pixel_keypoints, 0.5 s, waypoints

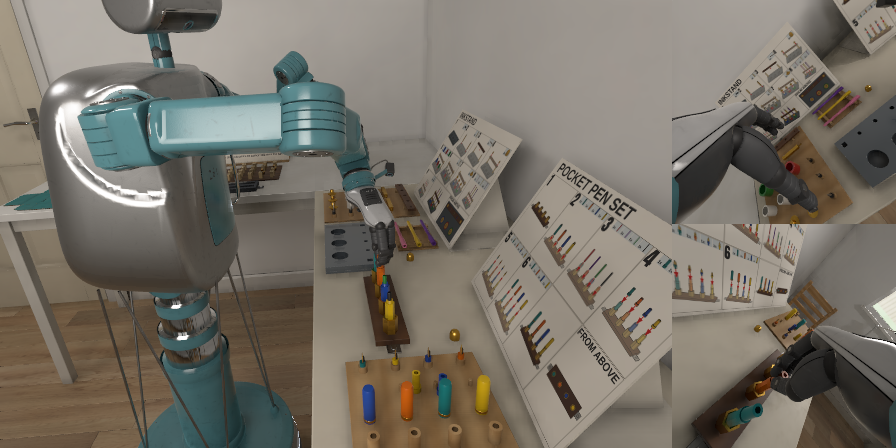R 87 64 839, 8 94 33, 27 30 -91, 1, tips 15 39 123, 23 52 124, 6 59 125. L 4 -215 1159, 7 91 40, -100 7 0, 96, tips 15 12 123, 21 -106 124, 4 -106 125. Base. Camera 492, -7 -91 -40

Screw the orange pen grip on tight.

R545460496547546493542550504t501509497i499498499m500494497 L497311500479382500522377500 B500499500
